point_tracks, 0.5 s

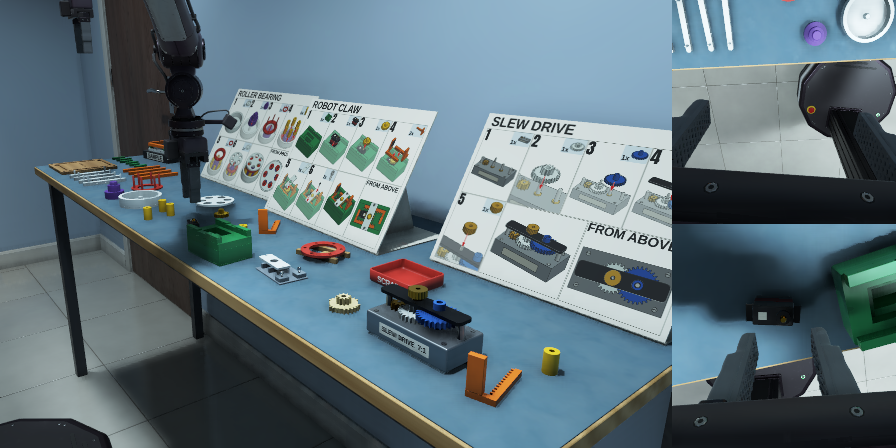R -295 -61 1175, -1 96 28, 50 25 -83, 40. L -648 -452 1482, 0 96 28, 51 24 -82, 110. Base. Camera 375, 0 -96 -29
0: (186.5, 134.3, 1.142)
1: (186.2, 190.3, 1.200)
2: (194.7, 196.3, 1.151)
10: (77.5, -2.2, 1.448)
11: (87.1, 47.5, 1.429)
12: (79.6, 47.8, 1.536)
base: (0.000, 0.000, 0.000)

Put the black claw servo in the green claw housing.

0: (187.8, 146.4, 1.146)
1: (189.4, 201.5, 1.206)
2: (194.3, 208.2, 1.153)
10: (77.4, -2.2, 1.448)
11: (87.1, 47.5, 1.429)
12: (79.5, 47.8, 1.536)
